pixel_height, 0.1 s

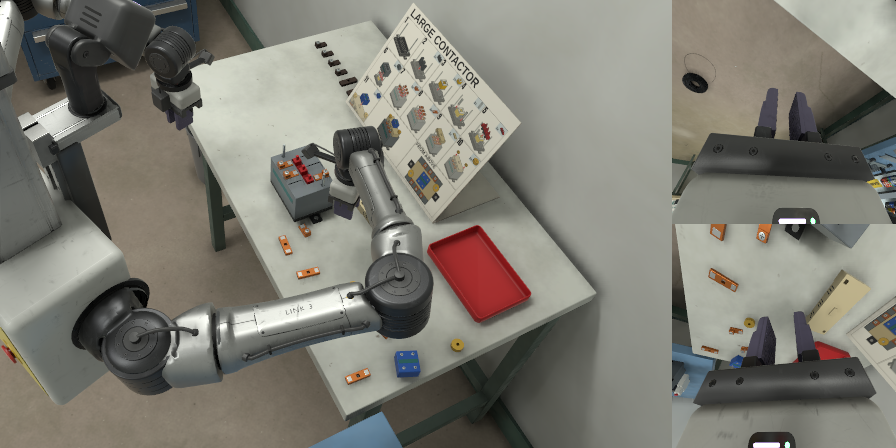R 118 1055 816, 0 100 0, 41 0 91, 26. L -236 1013 990, 0 100 0, 74 0 -67, 18. Base. Camera 1188, 7 81 59, 100 -9 0

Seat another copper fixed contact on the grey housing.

R356234111500466500500 L179117175 B500500500
